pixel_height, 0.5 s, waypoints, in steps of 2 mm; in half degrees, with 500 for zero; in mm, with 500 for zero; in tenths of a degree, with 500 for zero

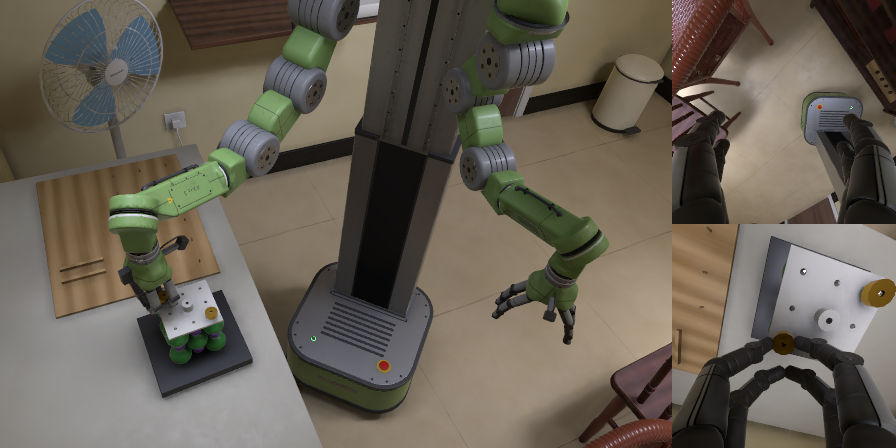R -284 1013 685, 1 100 0, 70 -1 -71, 19, tips 18 -18 146, 18 18 146, -18 7 143, -18 -6 143. L 498 1005 675, 0 100 0, -93 0 37, 126, tips 18 74 147, 18 -74 147, -18 -74 147, -18 74 147. Base. Camera 1993, 6 74 67, 100 -8 0

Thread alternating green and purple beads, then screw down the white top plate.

R155291490500634500485t500510497i500486495m500497498r500503499 L532319493500500500500 B500500500
